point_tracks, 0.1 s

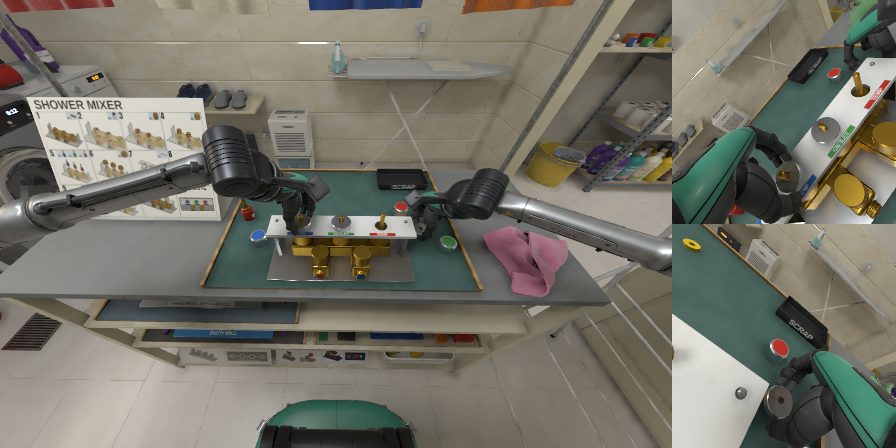R 216 9 569, 0 68 73, -1 -73 68, 39, tips 15 18 124, 24 72 126, 6 72 125, -10 42 56, -22 42 51. L -73 -8 469, 0 68 74, -34 69 -64, 38, tips 15 -19 125, 23 -72 125, 6 -73 125, -10 -40 66, -21 -39 59. Base. Head 1 39. Camera 451, 0 -68 -74
0: (435.7, 189.3, 0.481)
1: (423.4, 235.6, 0.549)
2: (417.1, 218.3, 0.589)
3: (0.015, 0.018, 0.124)
4: (0.024, 0.072, 0.126)
5: (0.006, 0.072, 0.125)
6: (-0.010, 0.042, 0.056)
7: (-0.022, 0.042, 0.051)
10: (291.7, 170.1, 0.380)
11: (293.5, 228.8, 0.450)
12: (305.7, 209.8, 0.487)
13: (0.015, -0.019, 0.125)
14: (0.023, -0.072, 0.125)
15: (0.006, -0.073, 0.125)
16: (-0.010, -0.040, 0.066)
17: (-0.021, -0.039, 0.059)
base: (0.000, 0.000, 0.000)
head: (0.010, 0.674)

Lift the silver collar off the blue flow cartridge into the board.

0: (436.1, 189.4, 0.480)
1: (424.7, 238.5, 0.542)
2: (416.5, 216.1, 0.594)
3: (0.015, 0.011, 0.124)
4: (0.024, 0.082, 0.125)
5: (0.006, 0.082, 0.125)
6: (-0.010, 0.040, 0.061)
7: (-0.022, 0.041, 0.053)
10: (291.7, 170.0, 0.380)
11: (294.3, 227.6, 0.452)
12: (305.2, 210.8, 0.485)
13: (0.015, -0.021, 0.125)
14: (0.023, -0.069, 0.125)
15: (0.006, -0.068, 0.125)
17: (-0.021, -0.040, 0.059)
